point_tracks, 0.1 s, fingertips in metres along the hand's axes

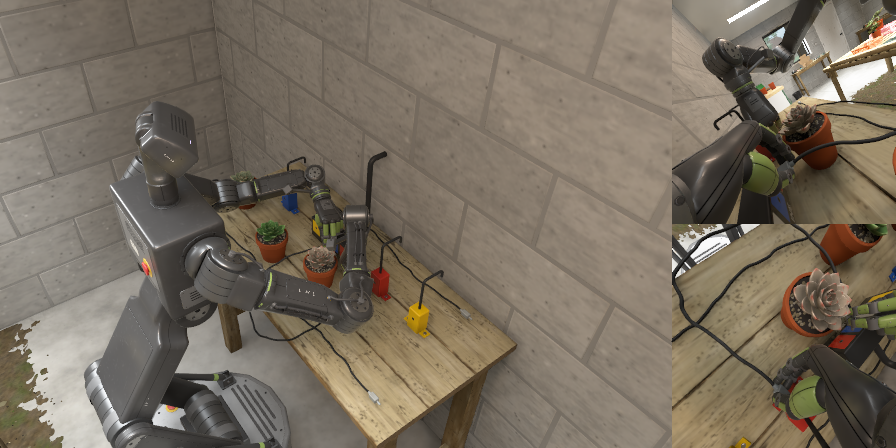R 79 167 1640, 47 86 20, -55 11 83, 8, tips 15 35 125, 24 57 126, 6 59 126, -10 43 56, -22 42 51. L -29 62 1753, 5 97 25, -40 -20 89, 8, tips 14 -34 124, 24 -56 126, 7 -59 126, -10 -43 56, -22 -42 51. Base. Camera 1276, 1 -76 -65
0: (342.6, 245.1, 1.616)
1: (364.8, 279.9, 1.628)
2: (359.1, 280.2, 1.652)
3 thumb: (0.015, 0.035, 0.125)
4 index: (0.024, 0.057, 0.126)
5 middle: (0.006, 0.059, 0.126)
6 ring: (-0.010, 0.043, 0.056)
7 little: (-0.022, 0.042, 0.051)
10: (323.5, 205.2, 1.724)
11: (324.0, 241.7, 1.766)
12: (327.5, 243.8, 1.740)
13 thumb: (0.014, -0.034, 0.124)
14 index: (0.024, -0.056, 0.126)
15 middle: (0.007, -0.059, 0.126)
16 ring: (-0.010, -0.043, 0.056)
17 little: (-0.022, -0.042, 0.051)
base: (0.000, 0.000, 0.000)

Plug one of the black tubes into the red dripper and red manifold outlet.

0: (343.0, 248.6, 1.626)
1: (364.5, 283.1, 1.642)
2: (360.4, 283.3, 1.658)
3 thumb: (0.017, 0.050, 0.119)
4 index: (0.022, 0.048, 0.123)
5 middle: (0.006, 0.051, 0.122)
6 ring: (-0.011, 0.042, 0.056)
10: (328.5, 211.2, 1.720)
11: (328.6, 247.7, 1.760)
12: (331.1, 249.4, 1.742)
13 thumb: (0.017, -0.052, 0.118)
14 index: (0.022, -0.048, 0.123)
15 middle: (0.006, -0.049, 0.122)
17 little: (-0.021, -0.042, 0.051)
